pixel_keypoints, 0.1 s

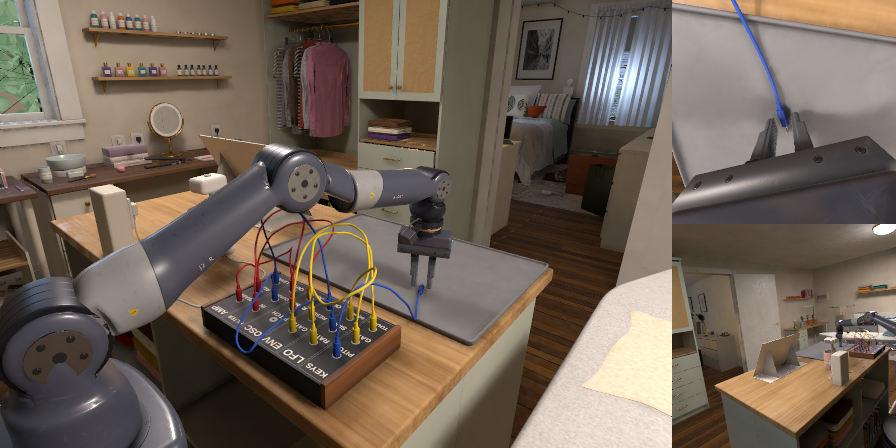R 193 129 925, 0 94 35, -95 -11 30, 23. Base. Camera 470, -1 -94 -34

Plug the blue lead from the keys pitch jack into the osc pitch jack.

R588514502 B500500500
